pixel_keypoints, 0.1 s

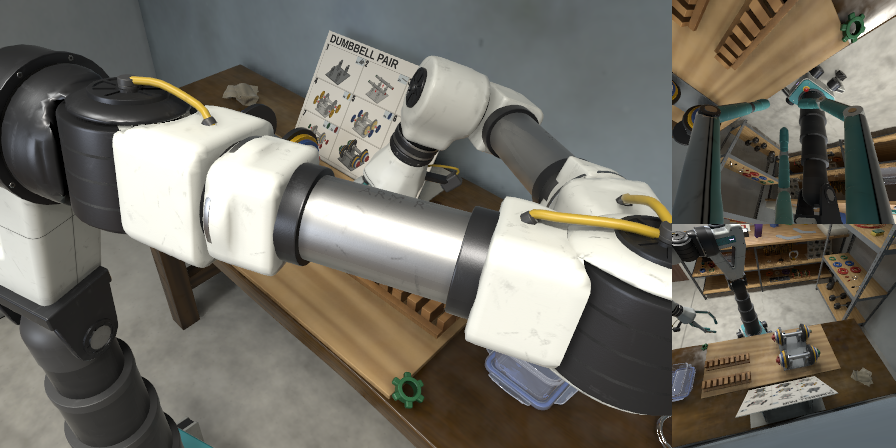R 23 34 824, -35 62 70, -40 57 -71, 50, tips 0 -31 200, 27 15 199, -27 16 200. Base. Camera 797, 0 -75 -66

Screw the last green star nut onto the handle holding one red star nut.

R546455500i500500500m500500500 B483449493
